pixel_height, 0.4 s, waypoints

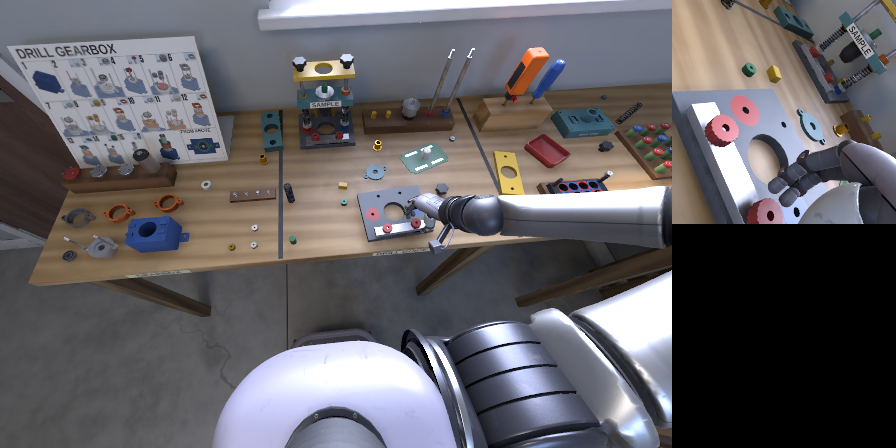R 197 570 297, 0 100 0, -48 0 88, 35, tips 13 15 105, 20 63 105, 6 63 105, -8 34 55. Base. Head -6 63. Camera 614, 0 89 45, 100 0 0

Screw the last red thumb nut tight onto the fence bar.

R416221044500501500483t500509500i500489500m500491500r500500500 B500500500 E500499
